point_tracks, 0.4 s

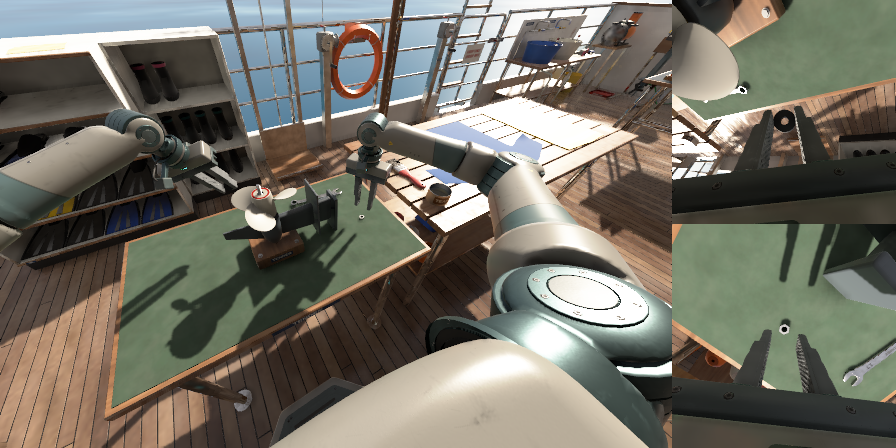R 96 -71 780, -1 68 73, -86 -37 34, 36. L -330 -115 680, 23 25 94, -94 31 14, 30. Base. Camera 599, 0 -68 -73
0: (366.3, 173.4, 0.692)
1: (369.9, 205.3, 0.770)
2: (355.3, 199.8, 0.789)
10: (193.7, 165.7, 0.567)
11: (219.0, 187.9, 0.684)
12: (233.4, 182.4, 0.676)
base: (0.000, 0.000, 0.000)

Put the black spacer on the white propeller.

10: (195.9, 153.1, 0.541)
11: (222.4, 172.9, 0.661)
12: (233.3, 177.3, 0.650)
